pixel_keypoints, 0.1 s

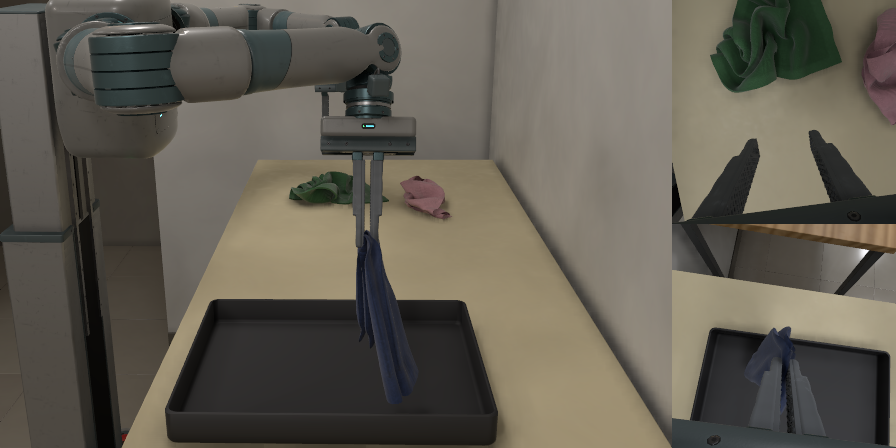R 42 21 1100, -1 100 -5, -100 -1 3, 7. L 12 -216 2012, -1 95 32, 100 -1 5, 60. Base. Camera 653, -1 -95 -33

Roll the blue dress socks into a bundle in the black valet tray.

R523389495531519496514520496 L500296497516366497484367497 B497499500
